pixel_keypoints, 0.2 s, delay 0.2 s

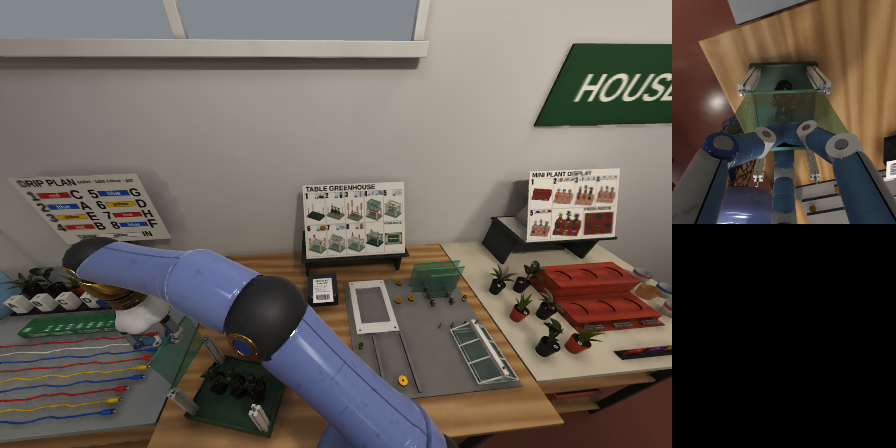R -386 261 515, 3 81 58, 66 -45 60, 0, tips 0 -7 146, 6 3 146, -9 5 146. Base. Camera 804, 0 -81 -58

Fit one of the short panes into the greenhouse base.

R308626516329678510341665518t500512493i485492489m517490489
